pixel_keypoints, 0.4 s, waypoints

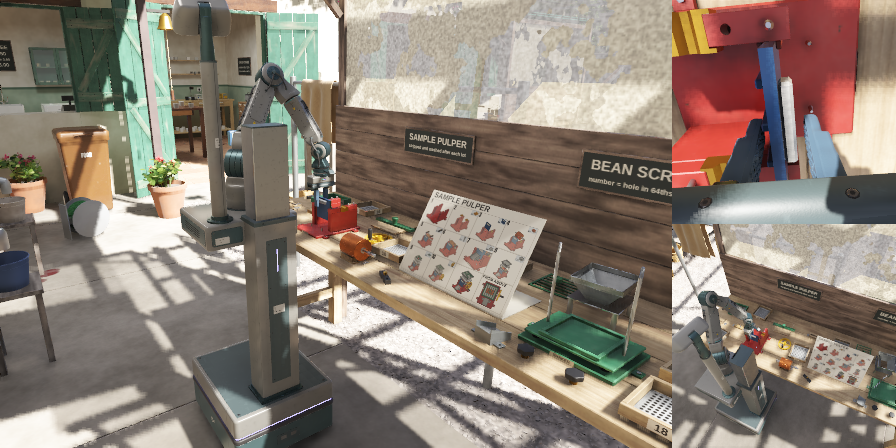R -64 -90 1998, -1 95 31, -82 17 -55, 32. Base. Camera 652, 0 -95 -31

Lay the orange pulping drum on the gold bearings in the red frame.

R484422498489462498479464498 B500500500
